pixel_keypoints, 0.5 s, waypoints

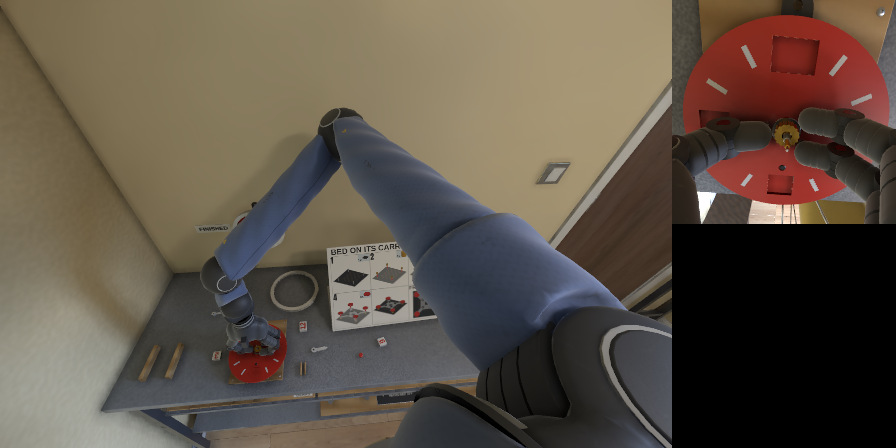R -250 399 779, 0 77 63, 99 -7 8, 20, tips 0 -22 159, 15 21 160, -15 20 160. Base. Camera 838, 0 -77 -63

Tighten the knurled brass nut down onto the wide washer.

R413658498418693487424680510t500500500i500500500m500500500 B500500500
